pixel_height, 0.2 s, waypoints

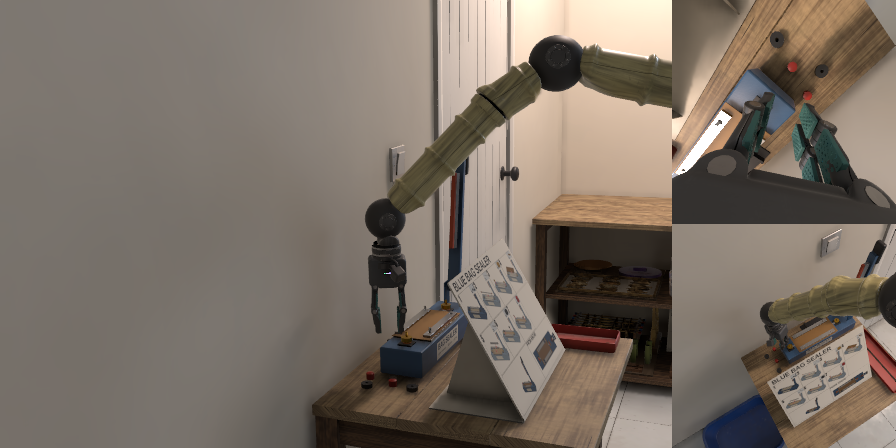R 98 566 1735, 2 100 0, -100 2 2, 36. Base. Camera 691, -1 19 98, 100 3 0

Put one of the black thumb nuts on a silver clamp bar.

R375341093500488501500 B500500500
